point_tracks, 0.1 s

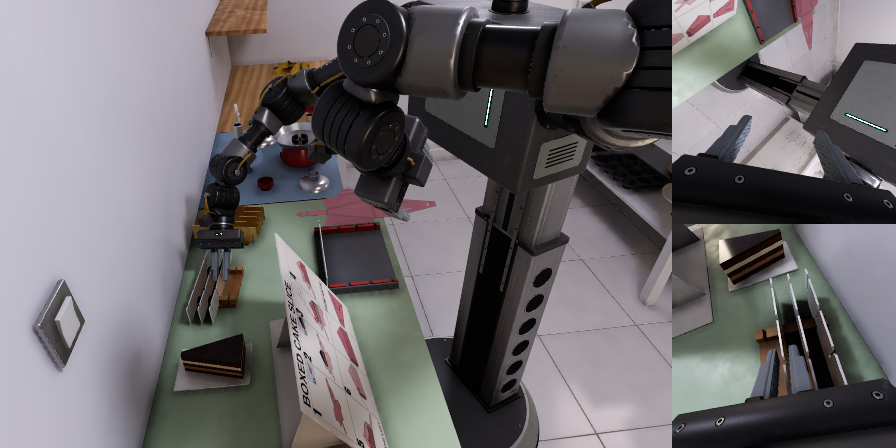R -297 135 1195, 2 99 -16, -100 3 2, 14. L 109 -55 656, 41 22 88, 37 -93 6, 80. Base. Camera 851, -3 -81 -59
0: (220.4, 229.4, 1.214)
1: (226.3, 275.3, 1.195)
2: (213.1, 275.6, 1.195)
10: (384.7, 154.5, 0.550)
11: (424.5, 151.9, 0.659)
12: (398.8, 217.0, 0.654)
base: (0.000, 0.000, 0.000)

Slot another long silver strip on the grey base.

0: (220.2, 229.6, 1.214)
1: (223.4, 275.6, 1.195)
2: (215.6, 275.8, 1.195)
10: (384.6, 154.7, 0.550)
11: (424.4, 152.0, 0.659)
12: (398.7, 217.1, 0.653)
